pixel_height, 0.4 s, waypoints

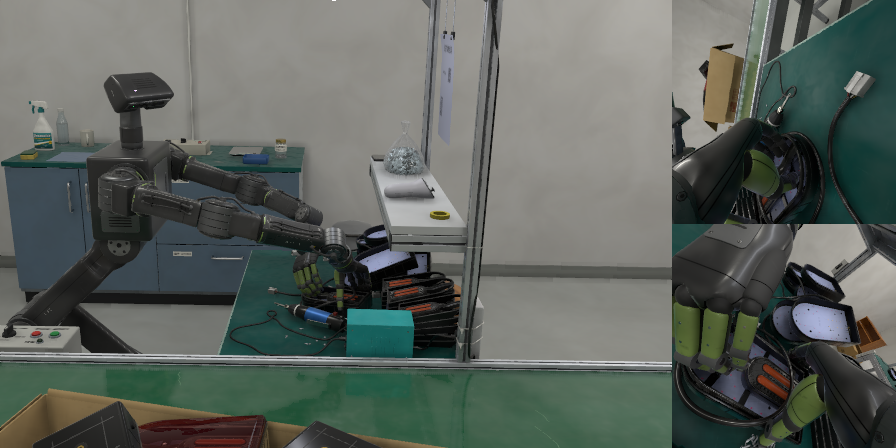R 53 733 1706, 11 99 -1, 39 -4 92, 96, tips 15 -17 121, 21 109 123, 4 107 125, -12 108 121, -28 97 106. L -42 735 1751, 44 87 -22, 48 -2 88, 32, tips 15 -24 125, 20 -71 124, 4 -70 125, -13 -69 122, -28 -72 109. Camera 772, 1 29 96, 100 -2 0

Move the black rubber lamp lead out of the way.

R348297036501501499499t502554504i499468506m500481501r500493502l500501500 L307277071499500498502t500499500i501496502m500499500r500500500l500500500
